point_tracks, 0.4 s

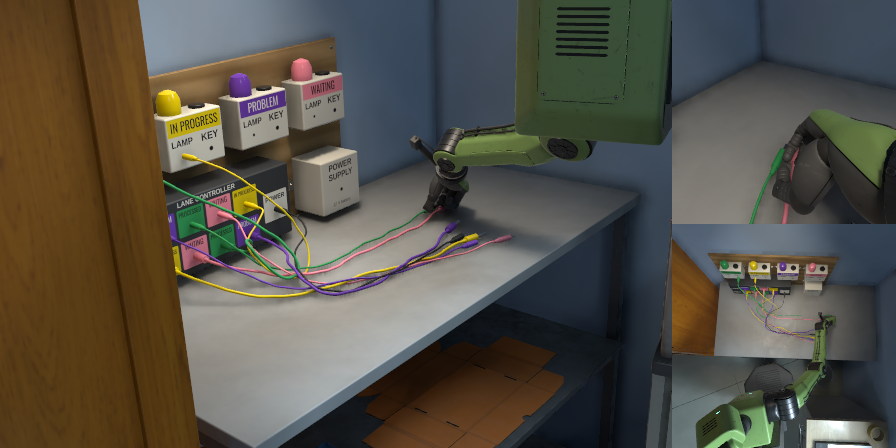R 210 -29 1799, -37 77 52, 58 -25 78, 0, tips 18 35 106, 19 59 108, 6 43 75, -10 40 66. Base. Camera 1455, -6 -93 -36
0: (455.0, 165.3, 1.737)
1: (428.5, 210.7, 1.791)
2: (433.1, 208.5, 1.807)
3: (0.018, 0.035, 0.106)
4: (0.019, 0.059, 0.108)
5: (0.006, 0.043, 0.075)
6: (-0.010, 0.040, 0.066)
base: (0.000, 0.000, 0.000)

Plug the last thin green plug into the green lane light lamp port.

0: (452.7, 168.9, 1.745)
1: (426.1, 214.0, 1.798)
2: (430.7, 211.8, 1.815)
3: (0.018, 0.035, 0.107)
5: (0.006, 0.044, 0.074)
